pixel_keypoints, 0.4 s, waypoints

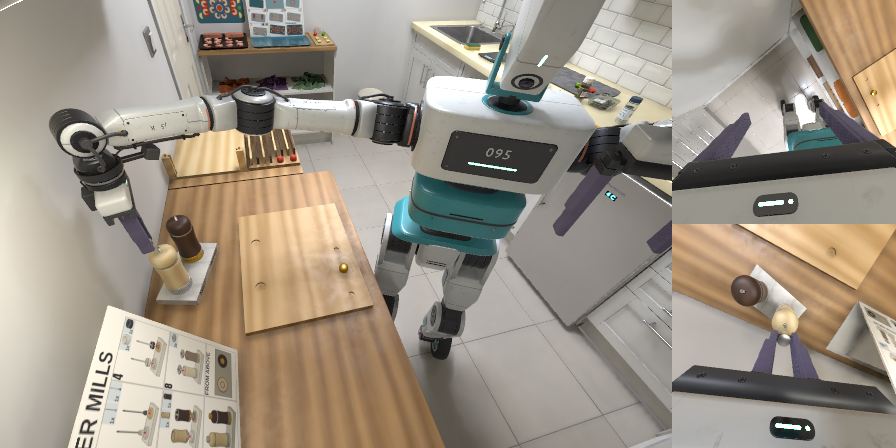R -412 39 667, -4 70 71, 51 62 -59, 24. L 426 16 481, -4 70 71, -97 -19 13, 128. Base. Camera 719, 4 -70 -71

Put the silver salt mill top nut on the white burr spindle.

R292462511315517504317531515 L833420500 B500500500
